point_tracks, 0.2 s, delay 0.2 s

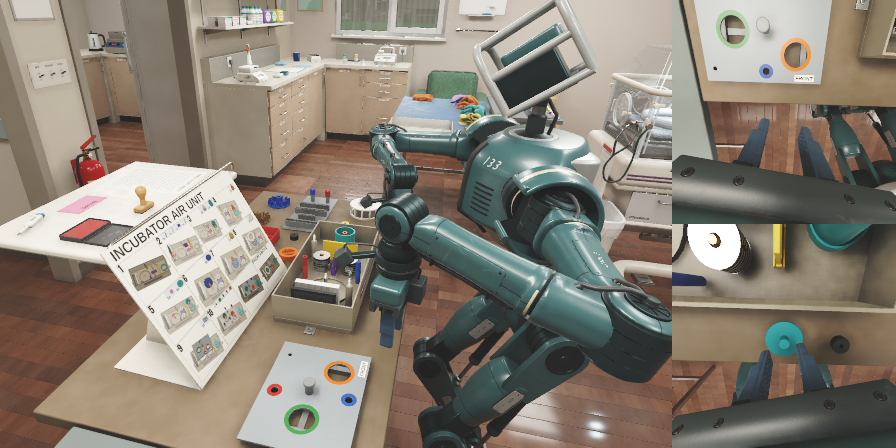R 157 70 1131, -1 89 45, -2 -45 89, 31. L 92 176 709, -1 89 46, 42 -41 81, 37. Base. Camera 630, 2 -89 -45
0: (398.1, 208.3, 1.077)
1: (395.9, 254.6, 1.108)
2: (393.1, 244.9, 1.154)
10: (396.1, 268.8, 0.654)
11: (395.6, 319.3, 0.732)
12: (384.7, 340.5, 0.686)
base: (0.000, 0.000, 0.000)

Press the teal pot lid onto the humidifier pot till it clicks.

0: (397.0, 218.8, 1.091)
1: (394.8, 264.2, 1.122)
2: (392.1, 254.2, 1.168)
10: (396.1, 268.4, 0.655)
11: (395.6, 319.0, 0.733)
12: (384.8, 340.1, 0.687)
